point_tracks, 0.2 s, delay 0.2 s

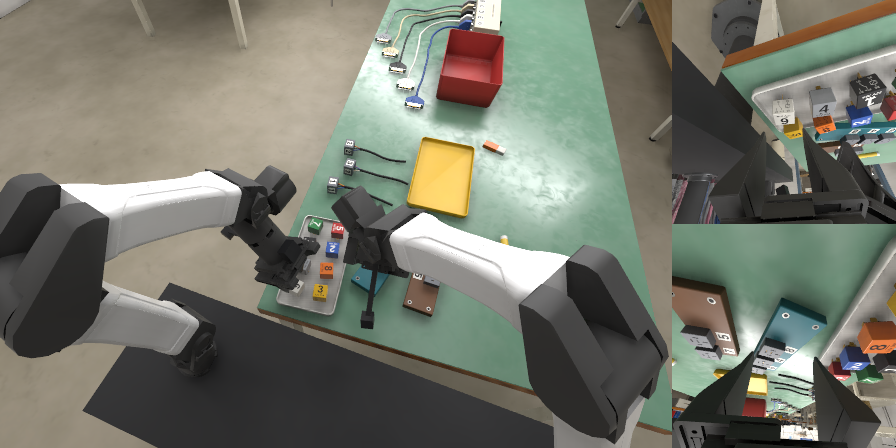R 85 84 706, 16 4 99, -96 -22 17, 75. L -90 109 674, 49 67 56, 47 -74 48, 46. Camera 693, 0 -55 -84
0: (372.9, 268.5, 0.588)
1: (398.5, 268.7, 0.698)
2: (353.9, 258.0, 0.714)
10: (252.2, 238.8, 0.606)
11: (298.4, 264.3, 0.690)
12: (280.7, 291.5, 0.658)

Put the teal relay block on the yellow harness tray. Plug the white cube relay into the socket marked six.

0: (361.5, 270.5, 0.592)
1: (394.4, 278.4, 0.693)
2: (355.0, 255.5, 0.721)
10: (252.1, 238.8, 0.606)
11: (298.3, 264.3, 0.690)
12: (280.7, 291.5, 0.658)
